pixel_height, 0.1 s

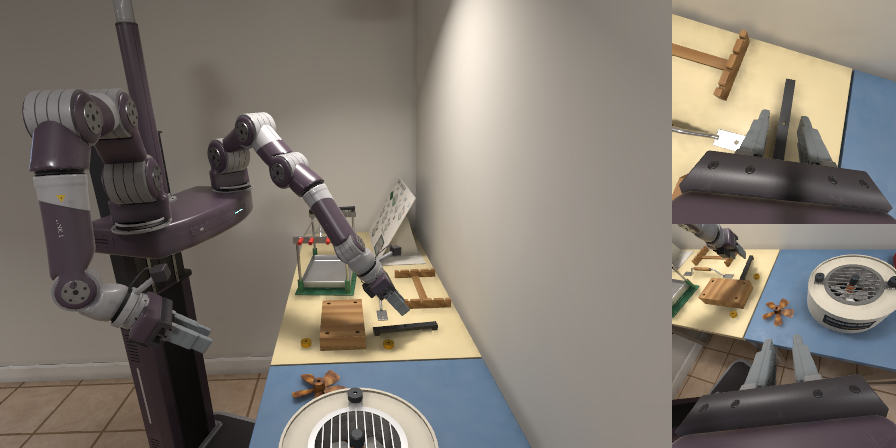R -271 413 643, 72 64 27, 36 0 -93, 26. L 149 550 977, 59 80 7, 10 2 -99, 40. Base. Camera 631, -2 30 95, 100 5 0

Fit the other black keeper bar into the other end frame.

R201338218500500500500 L403311062499500498500 B500500500
